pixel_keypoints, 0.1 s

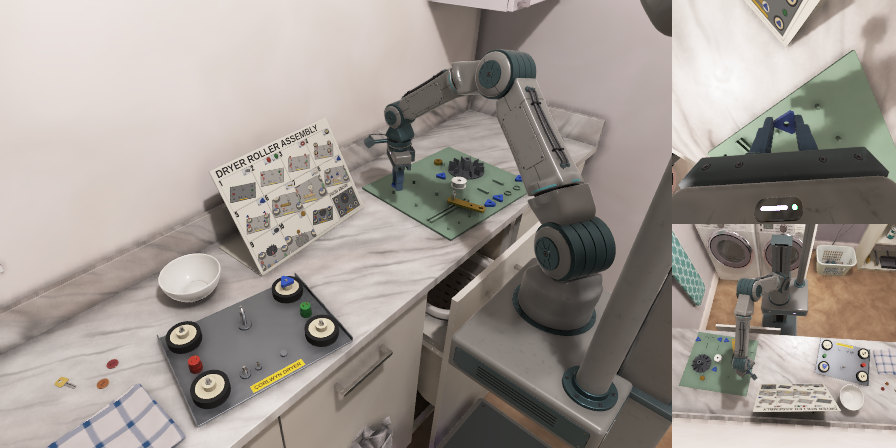R 188 -124 1412, 5 81 59, -13 -58 80, 29. Base. Camera 821, -4 -81 -59

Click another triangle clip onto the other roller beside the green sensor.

R555397467555453477554448460 B500500500
